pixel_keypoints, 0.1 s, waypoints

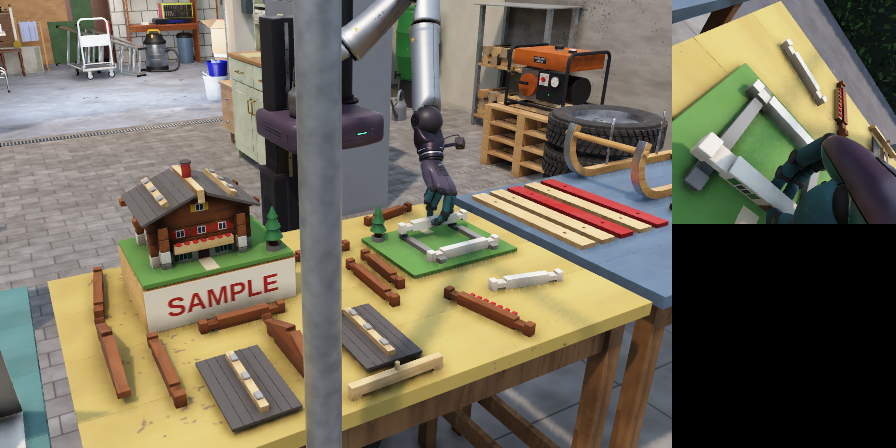R 239 -16 1491, -23 90 36, 45 42 -78, 13, tips 15 33 124, 24 61 125, 6 61 125, -10 42 56, -22 42 51. Base. Camera 616, 0 -92 -38

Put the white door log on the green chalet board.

R611422501593487498598493505t503521492i498489496m499490496r500500500l500500500 B500500500
